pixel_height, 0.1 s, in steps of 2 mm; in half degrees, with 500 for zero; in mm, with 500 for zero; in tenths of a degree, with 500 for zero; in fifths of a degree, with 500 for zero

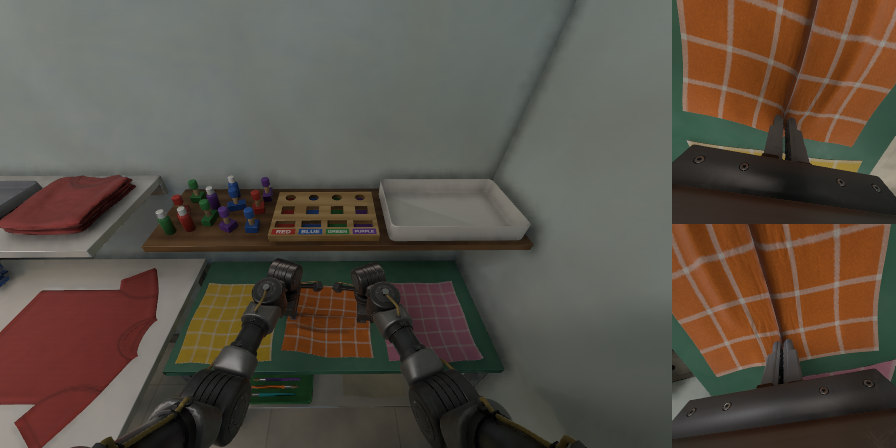R 86 765 417, 0 100 0, 6 0 100, 2. L -136 765 431, 0 100 0, -7 0 -100, 5. Base. Head 0 41. Camera 1499, 0 66 75, 100 0 0

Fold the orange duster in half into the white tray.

R362318365500500500501 L293313365500500500497 B500500500
